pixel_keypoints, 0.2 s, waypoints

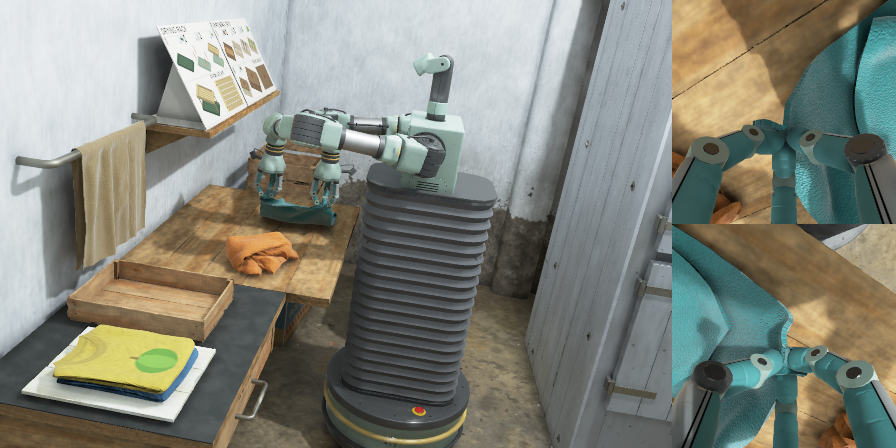R -41 -67 2092, -14 92 37, -14 35 -92, 6, tips 0 -9 147, 10 6 147, -9 8 146. L -230 -96 2108, -18 91 38, 14 -35 92, 0, tips 0 11 144, 6 -5 142, -3 -2 141. Base. Camera 1593, 11 -93 -35

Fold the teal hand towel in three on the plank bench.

R495403503490450509488457499t500527482i467481472m531480474 L439392503435439508433443501t500479486i477515481m519511484 B500500500
